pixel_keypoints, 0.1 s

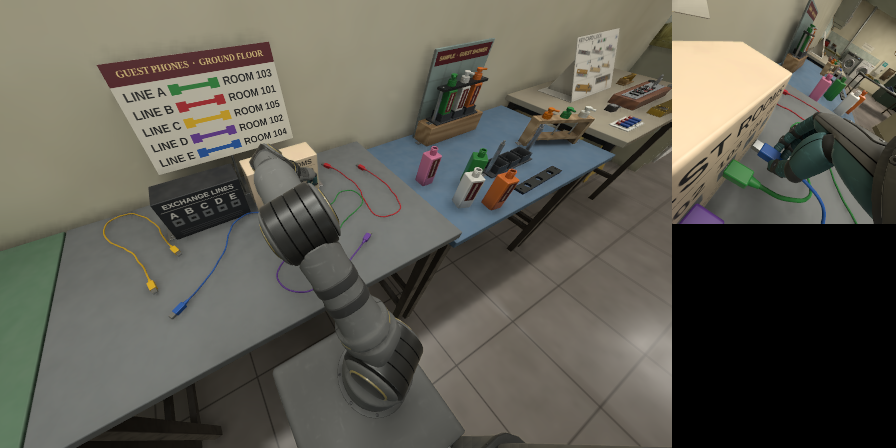R -100 -115 779, -14 43 89, 88 -36 31, 9, tips 13 27 104, 17 50 105, 4 47 105. Base. Camera 579, 0 -66 -75

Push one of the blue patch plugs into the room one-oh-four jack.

R469407507464445508470441504t501510497i499492497m500497499
